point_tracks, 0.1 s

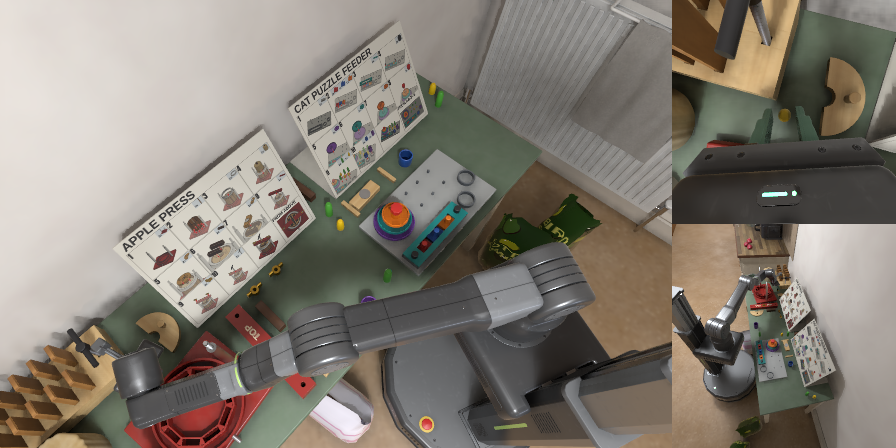R -451 329 997, -38 26 89, 40 -82 41, 32. Base. Camera 1068, -3 -45 -89
0: (138.3, 367.5, 0.891)
1: (133.0, 376.3, 0.987)
2: (146.2, 354.7, 1.008)
base: (0.000, 0.000, 0.000)

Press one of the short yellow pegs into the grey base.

0: (141.1, 368.2, 0.903)
1: (135.5, 376.9, 0.999)
2: (148.5, 355.5, 1.020)
